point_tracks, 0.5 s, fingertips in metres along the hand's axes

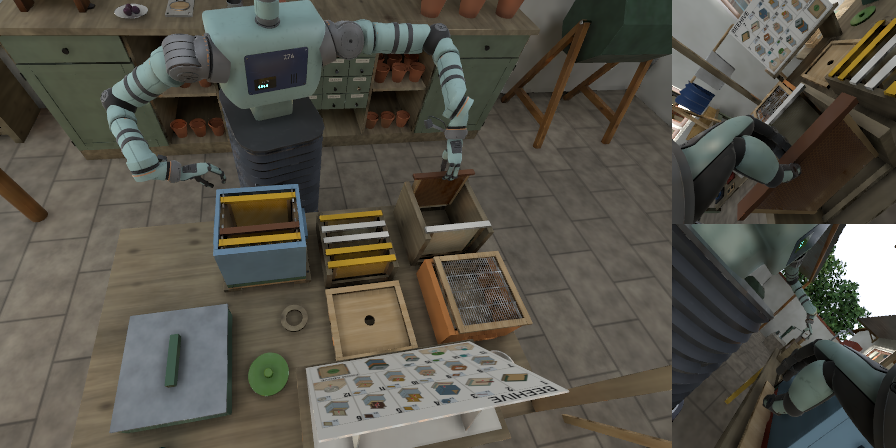R -381 -135 1049, 39 42 82, 89 -41 -21, 30, tips 12 17 105, 18 60 105, 4 60 106. L 350 -163 1061, -8 56 82, -17 -82 55, 15, tips 13 -27 104, 18 -54 105, 3 -54 105. Base. Camera 985, 8 -56 -82
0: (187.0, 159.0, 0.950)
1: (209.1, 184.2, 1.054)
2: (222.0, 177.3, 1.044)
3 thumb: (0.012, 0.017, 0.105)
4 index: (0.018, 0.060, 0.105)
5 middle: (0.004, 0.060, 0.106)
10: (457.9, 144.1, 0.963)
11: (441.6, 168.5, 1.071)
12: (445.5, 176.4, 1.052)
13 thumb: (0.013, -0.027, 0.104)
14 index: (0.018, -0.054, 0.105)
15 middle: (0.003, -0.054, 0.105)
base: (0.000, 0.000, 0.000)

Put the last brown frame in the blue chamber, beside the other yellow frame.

0: (186.9, 159.1, 0.950)
1: (209.0, 184.2, 1.054)
2: (221.9, 177.2, 1.044)
3 thumb: (0.013, 0.017, 0.105)
4 index: (0.017, 0.060, 0.105)
5 middle: (0.004, 0.061, 0.106)
10: (473.1, 109.0, 0.860)
11: (454.3, 141.6, 0.964)
12: (456.9, 146.3, 0.953)
13 thumb: (0.014, -0.042, 0.098)
14 index: (0.018, -0.044, 0.102)
15 middle: (0.003, -0.048, 0.103)
base: (0.000, 0.000, 0.001)
